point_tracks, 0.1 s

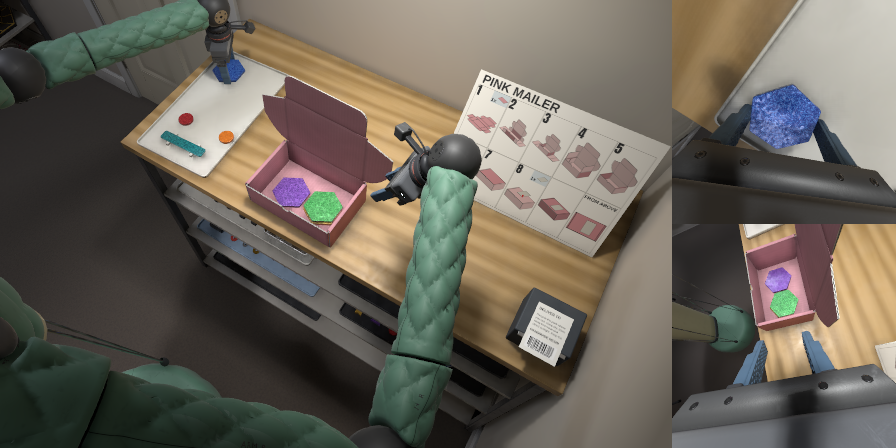R 101 -77 1033, -49 15 86, 56 -70 44, 50. L -320 -465 1497, 1 48 88, -1 88 -48, 86. Base. Camera 1095, -2 -48 -87
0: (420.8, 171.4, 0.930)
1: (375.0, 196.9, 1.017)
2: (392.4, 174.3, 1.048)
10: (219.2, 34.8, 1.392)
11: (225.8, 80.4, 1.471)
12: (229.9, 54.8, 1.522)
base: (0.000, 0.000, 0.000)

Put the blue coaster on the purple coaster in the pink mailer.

10: (218.9, 33.8, 1.390)
11: (225.7, 78.7, 1.471)
12: (229.6, 54.9, 1.518)
